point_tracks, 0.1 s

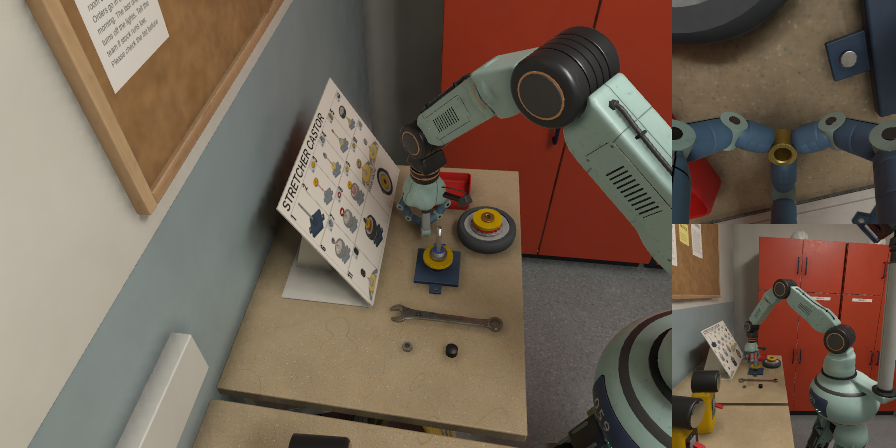R 197 4 1195, 11 69 72, -88 40 -26, 12, tips 0 -15 131, 12 7 131, -11 6 131. Base. Camera 886, -11 -69 -71
0: (423.6, 185.2, 1.109)
1: (428.8, 221.8, 1.199)
2: (416.8, 227.6, 1.191)
3: (0.000, -0.015, 0.131)
4: (0.012, 0.007, 0.131)
5: (-0.011, 0.006, 0.131)
base: (0.000, 0.000, 0.000)

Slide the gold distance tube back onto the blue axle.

0: (424.0, 173.6, 1.083)
1: (427.1, 213.0, 1.172)
2: (419.4, 216.7, 1.167)
3: (0.000, -0.007, 0.126)
4: (0.001, 0.000, 0.123)
5: (-0.001, 0.000, 0.123)
